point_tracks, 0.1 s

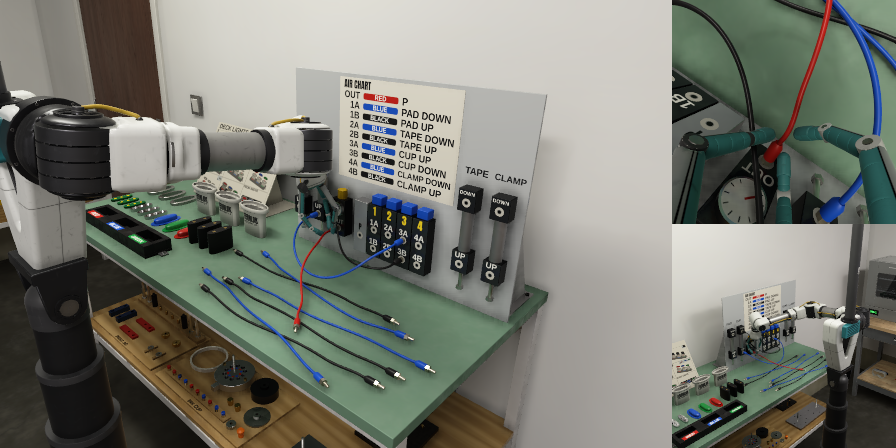R -23 15 1417, 28 86 43, -73 -10 68, 24, tips 0 -18 200, 16 9 200, -16 9 200. Base. Camera 668, 1 -92 -38
0: (314.2, 190.8, 1.365)
1: (332.4, 229.2, 1.402)
2: (321.3, 227.5, 1.432)
3: (0.000, -0.018, 0.200)
4: (0.016, 0.009, 0.200)
5: (-0.016, 0.009, 0.200)
base: (0.000, 0.000, 0.000)

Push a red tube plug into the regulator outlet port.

0: (313.7, 189.8, 1.364)
1: (332.1, 228.4, 1.399)
2: (320.4, 226.6, 1.431)
3: (0.000, -0.020, 0.199)
4: (0.016, 0.010, 0.199)
5: (-0.022, 0.011, 0.200)
